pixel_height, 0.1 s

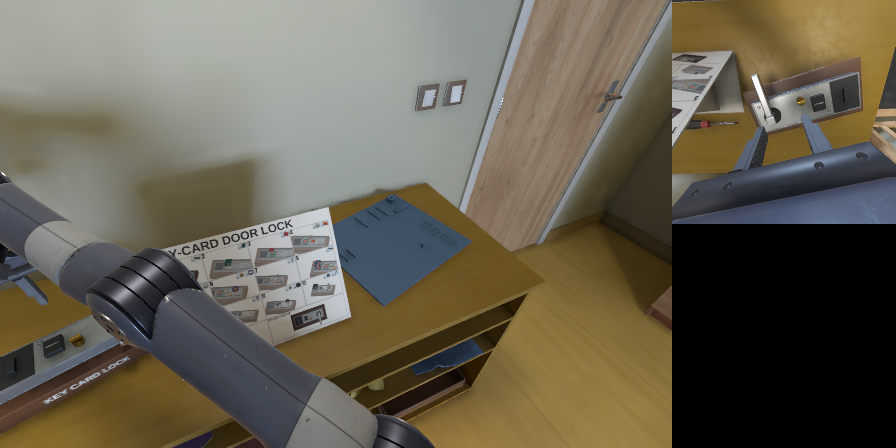R -528 487 391, 1 100 0, -78 0 -62, 50. Base. Camera 734, 0 64 77, 100 0 0

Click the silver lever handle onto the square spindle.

done
